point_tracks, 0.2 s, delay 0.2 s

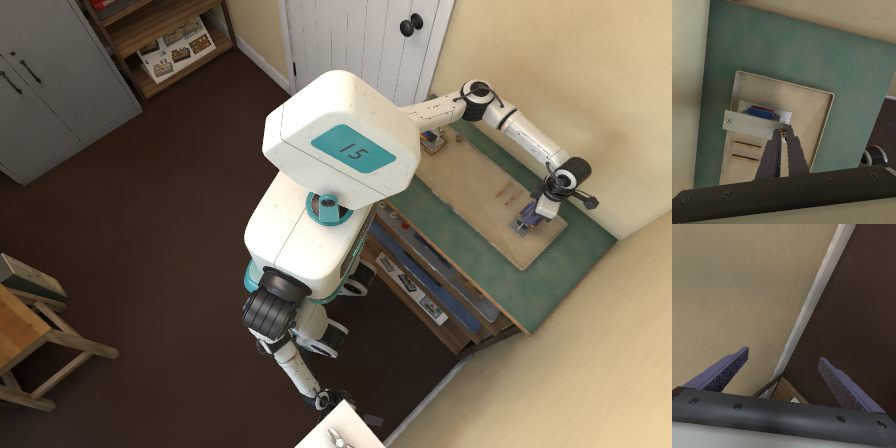R 99 651 1491, 62 45 65, -66 -16 74, 128. L 565 -17 1264, 0 40 92, -45 82 -36, 11. Base. Camera 2038, 0 -41 -91
0: (342.6, 404.9, 1.414)
1: (379.3, 421.5, 1.437)
2: (349.1, 401.1, 1.546)
10: (545.7, 198.5, 1.155)
11: (525.8, 221.3, 1.259)
12: (528.8, 212.8, 1.270)
base: (0.000, 0.000, 0.000)

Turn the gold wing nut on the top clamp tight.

0: (342.7, 404.9, 1.414)
1: (379.4, 421.5, 1.437)
2: (349.2, 401.1, 1.546)
10: (545.8, 198.3, 1.155)
11: (524.1, 217.5, 1.264)
12: (530.6, 216.5, 1.265)
